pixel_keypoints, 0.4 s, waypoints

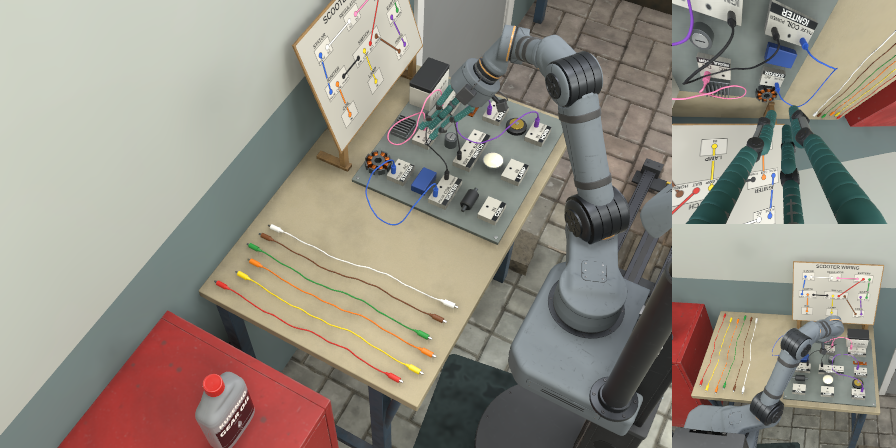R 230 -233 1937, -53 54 66, 43 84 -33, 24. Base. Camera 1653, -6 -57 -82

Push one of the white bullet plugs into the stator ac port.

R584342480548370482560390492 B500500500
